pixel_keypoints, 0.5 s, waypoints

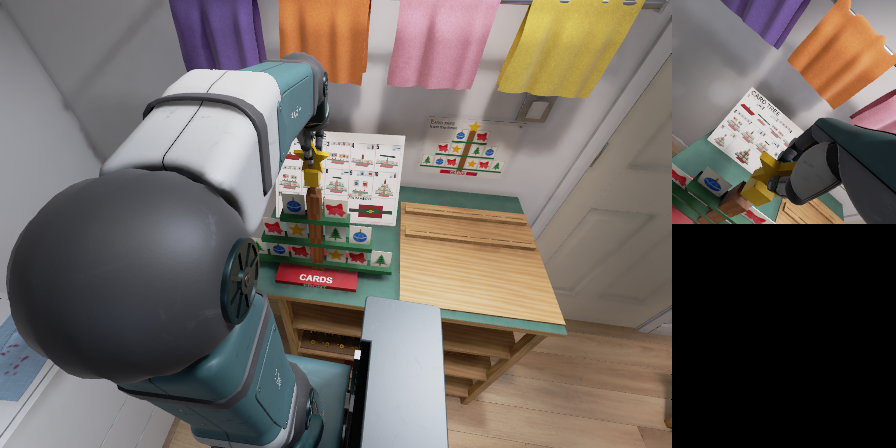R -53 -144 665, -2 66 75, 15 -74 65, 7, tips 15 34 124, 20 56 125, 4 56 125. Base. Head -80 47. Camera 1650, 0 -68 -73

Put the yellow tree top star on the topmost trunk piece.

R473327516474409517476400511t501519493i500487495m501494497 B500500500
